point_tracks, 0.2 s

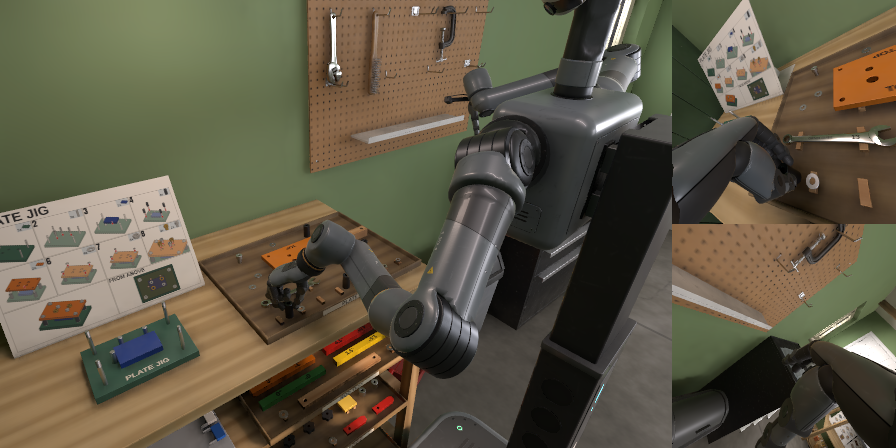R 480 -341 1405, 29 72 64, 28 -70 66, 96, tips 17 -13 122, 29 106 123, 6 107 125, -18 107 121. L -110 185 977, -1 87 49, 98 12 -19, 11, tips 17 -32 123, 24 -58 125, 6 -60 124, -13 -40 59. Base. Camera 687, 1 -87 -49
0: (474.3, 89.5, 1.328)
1: (476.1, 131.6, 1.366)
2: (477.8, 113.2, 1.443)
3: (0.017, -0.013, 0.122)
4: (0.029, 0.106, 0.123)
5: (0.006, 0.107, 0.125)
6: (-0.018, 0.107, 0.121)
10: (285.7, 259.1, 0.919)
11: (294.5, 302.5, 0.975)
12: (281.9, 300.5, 0.980)
13: (0.017, -0.032, 0.123)
14: (0.024, -0.058, 0.125)
15: (0.006, -0.060, 0.124)
16: (-0.013, -0.040, 0.059)
base: (0.000, 0.000, 0.000)

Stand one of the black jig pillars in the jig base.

4: (0.029, 0.106, 0.124)
10: (285.4, 252.7, 0.911)
11: (292.0, 296.5, 0.967)
12: (283.8, 295.2, 0.971)
13: (0.018, -0.045, 0.120)
14: (0.024, -0.050, 0.122)
15: (0.006, -0.054, 0.122)
16: (-0.013, -0.041, 0.057)
